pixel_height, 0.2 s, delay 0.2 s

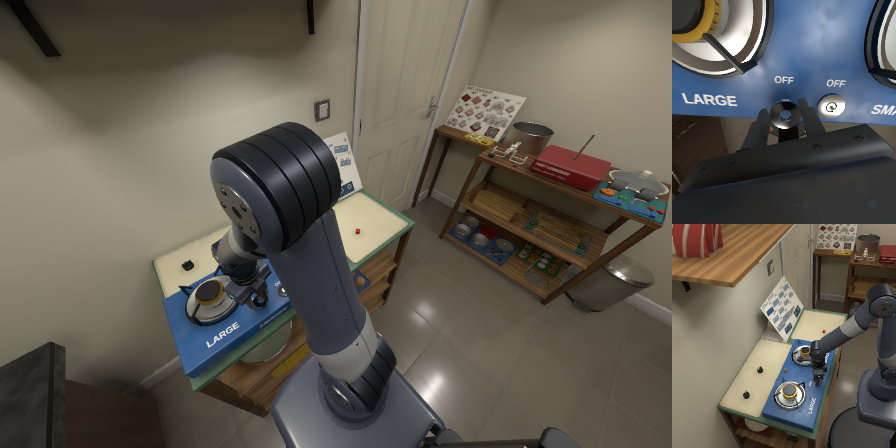R -225 612 309, 0 100 0, 49 0 87, 43. Base. Camera 729, 0 71 71, 100 0 0

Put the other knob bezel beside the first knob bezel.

R255298113500501500488 B500500500
